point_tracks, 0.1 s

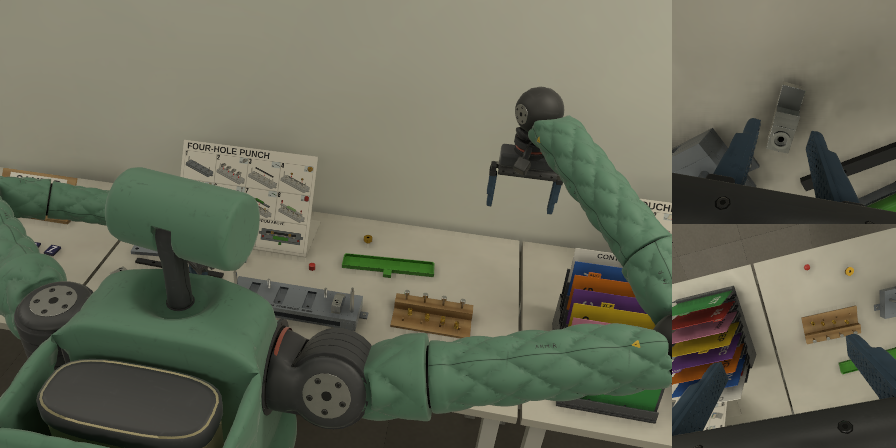R 376 -43 1410, -2 81 58, -98 -14 16, 110. L -371 159 1882, -2 81 58, -60 -48 64, 44. Base. Camera 1296, 2 -81 -59
0: (529.8, 150.8, 1.340)
1: (551.7, 206.4, 1.400)
2: (486.8, 197.8, 1.421)
10: (194.2, 246.5, 1.811)
11: (193.2, 275.2, 1.902)
12: (204.2, 287.6, 1.861)
base: (0.000, 0.000, 0.000)

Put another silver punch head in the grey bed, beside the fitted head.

0: (529.7, 150.8, 1.341)
1: (551.7, 206.4, 1.400)
2: (486.7, 197.8, 1.421)
10: (195.3, 253.3, 1.827)
11: (194.5, 281.4, 1.918)
12: (205.0, 294.1, 1.876)
